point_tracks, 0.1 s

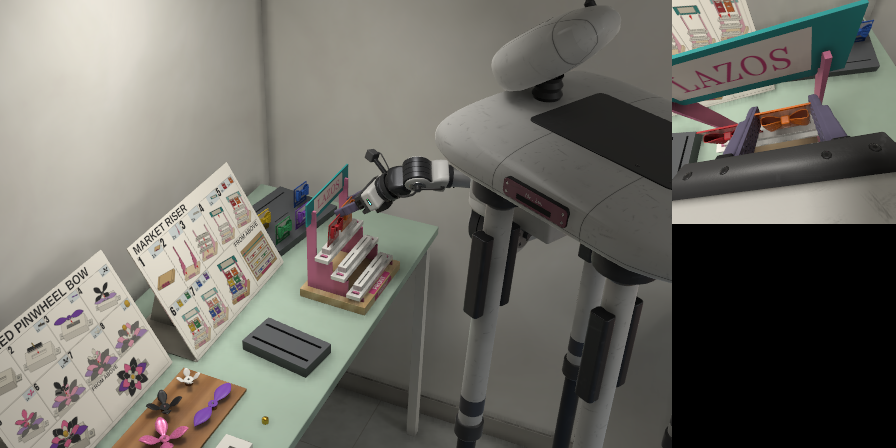R 26 -44 2176, -72 32 62, 44 -48 76, 59. Base. Camera 2113, 0 -84 -54
0: (382.4, 188.2, 2.101)
1: (338.4, 212.7, 2.146)
2: (352.5, 197.7, 2.206)
base: (0.000, 0.000, 0.000)

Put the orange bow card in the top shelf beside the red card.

0: (381.9, 190.1, 2.104)
1: (338.9, 213.5, 2.153)
2: (351.2, 200.3, 2.205)
